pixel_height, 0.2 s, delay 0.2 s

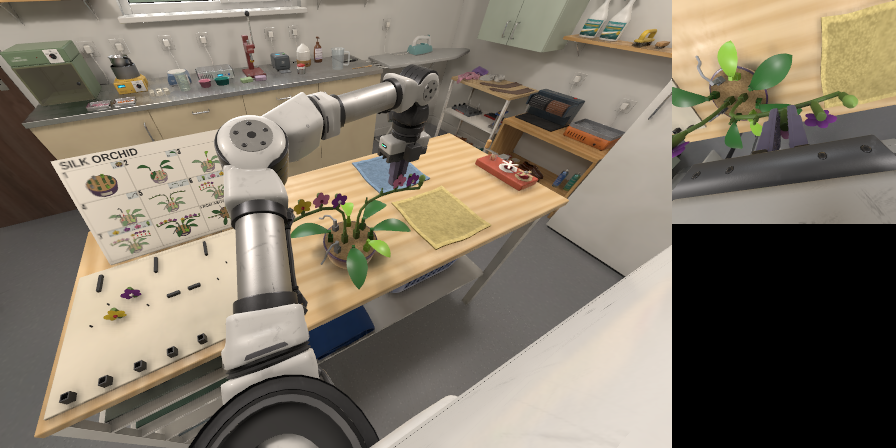R 158 385 540, -2 100 -2, 90 2 44, 12. Base. Camera 605, 0 72 70, 100 0 0

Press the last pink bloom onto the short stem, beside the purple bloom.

R394178220499500500510 B500500500
